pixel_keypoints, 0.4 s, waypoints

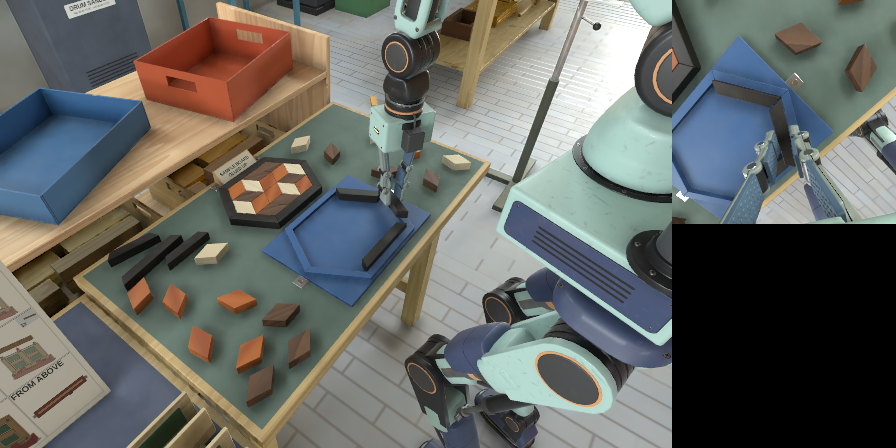R 111 -63 858, 0 71 71, 92 -27 28, 18. Base. Camera 1343, 0 -70 -71

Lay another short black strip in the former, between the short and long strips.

R561376501548456502562449500
